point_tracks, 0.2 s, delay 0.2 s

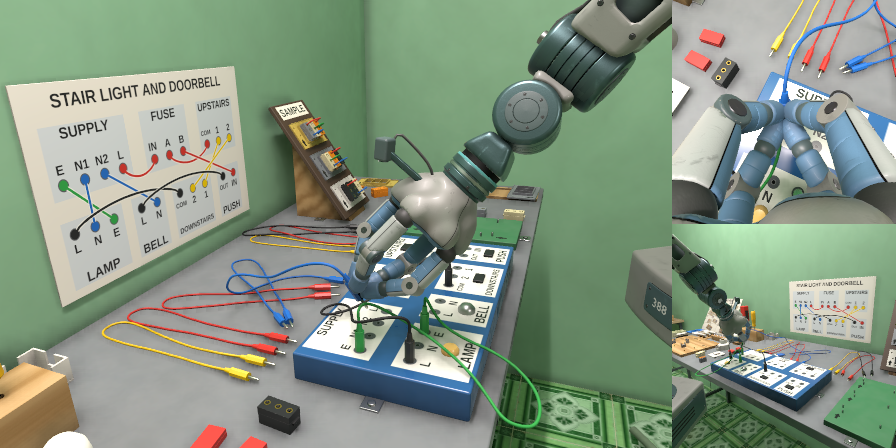R 38 70 612, -66 71 25, 54 21 82, 1, tips 0 -12 158, 13 0 159, 0 8 157, -9 0 157. Base. Camera 396, -5 -94 -33
0: (435.4, 210.2, 0.582)
1: (361.9, 279.3, 0.604)
2: (370.3, 281.2, 0.621)
3: (0.000, -0.012, 0.158)
4: (0.013, 0.000, 0.159)
5: (0.000, 0.008, 0.157)
6: (-0.009, 0.000, 0.157)
base: (0.000, 0.000, 0.000)

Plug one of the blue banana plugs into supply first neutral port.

0: (443.8, 247.6, 0.592)
1: (366.2, 309.7, 0.610)
2: (373.1, 311.3, 0.627)
3: (0.000, 0.011, 0.144)
4: (-0.019, 0.000, 0.136)
5: (0.000, -0.019, 0.137)
6: (0.018, 0.000, 0.137)
